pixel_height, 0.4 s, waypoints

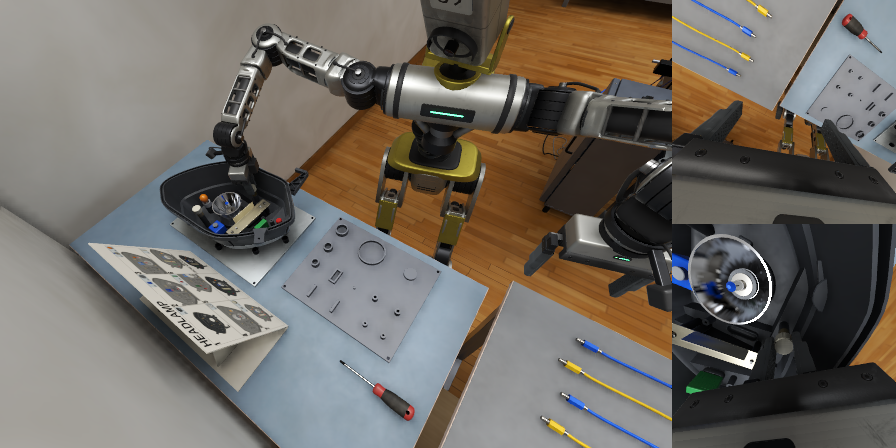R -319 734 659, 0 100 0, 0 0 100, 23. L 340 471 206, 0 100 0, -95 0 32, 110. Base. Camera 836, -5 82 57, 100 7 0

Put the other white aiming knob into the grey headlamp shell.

R251186102501609501477 L572276366 B500500500
